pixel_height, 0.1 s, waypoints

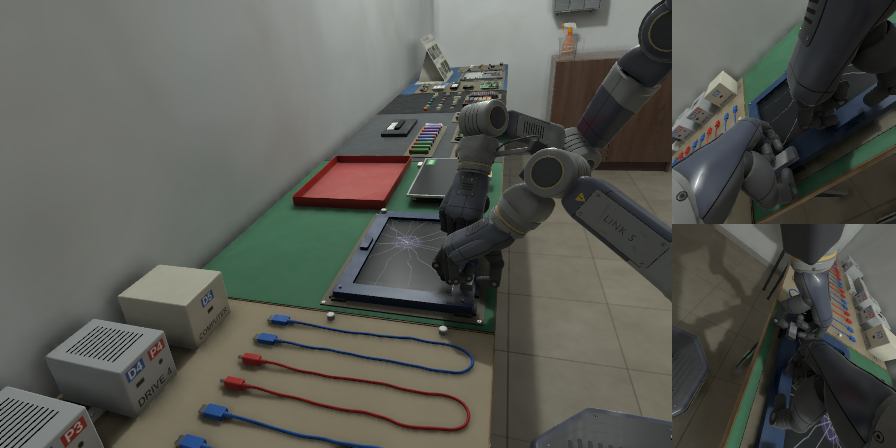R 217 420 739, 6 99 9, -53 11 -84, 18, tips 17 24 107, 17 71 108, 6 44 75, -10 40 66, -21 39 60. L 177 431 628, 0 100 0, 94 0 -34, 15, tips 17 -25 106, 17 -68 107, 7 -43 74, -10 -40 66, -21 -39 59. Base. Camera 444, -4 42 90, 100 10 0

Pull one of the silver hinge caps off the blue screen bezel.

R472246024500500500501t500499500i500500500m500500500r500500500l500500499 L466285013500501500501t500500500i500500500m500500500r500500500l500500501 B500500500
